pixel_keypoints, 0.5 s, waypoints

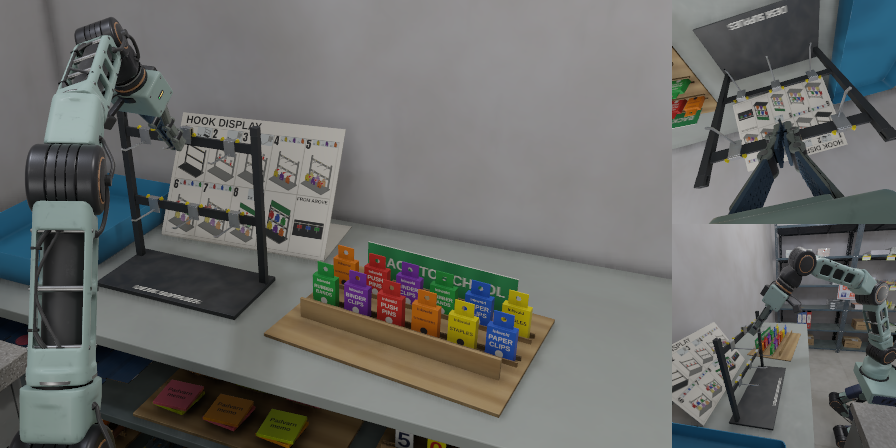R -316 -164 1429, 23 47 85, -92 -18 35, 2. Base. Camera 780, -1 -90 -43

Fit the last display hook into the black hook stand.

R312330505343385505336384504 B500500500
